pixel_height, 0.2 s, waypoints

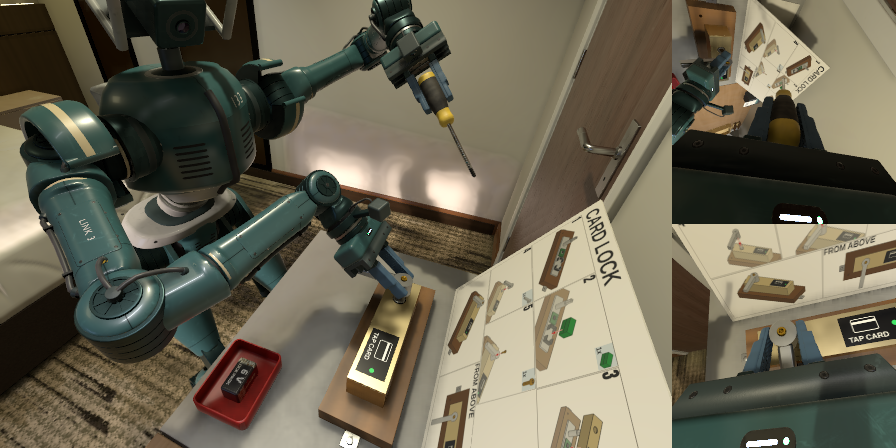R 116 418 399, 69 65 -32, -41 0 -91, 31. L 177 172 597, 34 58 -73, 80 -59 -9, 29. Base. Camera 524, 1 59 80, 100 -1 0

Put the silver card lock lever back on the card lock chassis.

R400284099500500500469 L435099353500500500471 B500500500
